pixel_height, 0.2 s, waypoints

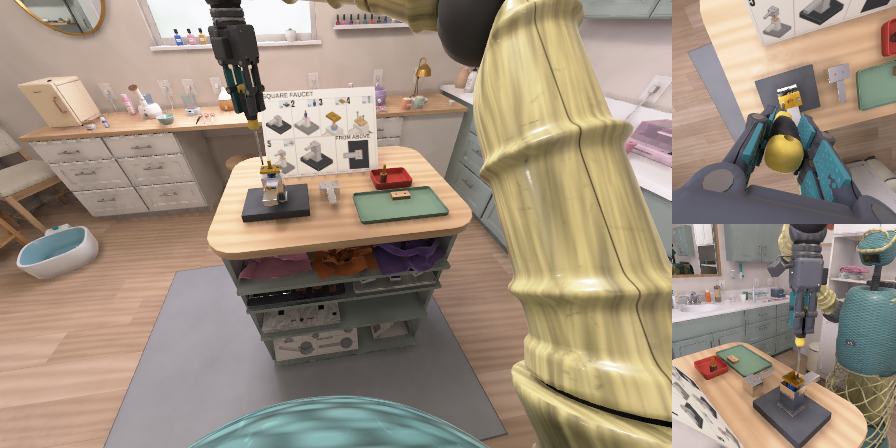R -214 156 630, 0 100 0, 91 0 -42, 31. Base. Camera 463, -1 65 76, 100 2 0

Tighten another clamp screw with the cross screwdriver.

R248103307500446500490 B500500500
